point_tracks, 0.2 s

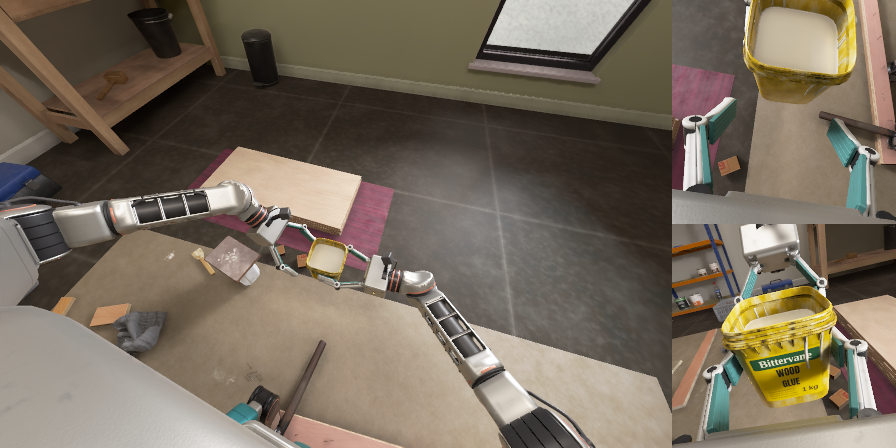R -21 116 673, -94 -21 27, 33 -78 53, 94. L -103 99 700, 57 62 54, -36 78 -52, 116. Head 23 56. Camera 1036, 0 -56 -83
0: (367.2, 272.4, 0.640)
1: (321.2, 279.0, 0.643)
2: (334.4, 245.7, 0.703)
10: (274.8, 231.4, 0.635)
11: (292.2, 274.0, 0.664)
12: (311.2, 237.0, 0.735)
head: (0.401, 0.978)

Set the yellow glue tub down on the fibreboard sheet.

0: (367.2, 272.3, 0.639)
1: (321.7, 277.3, 0.644)
2: (333.9, 246.7, 0.699)
10: (285.8, 236.7, 0.637)
11: (302.8, 278.9, 0.667)
12: (320.6, 241.4, 0.737)
head: (0.403, 0.979)
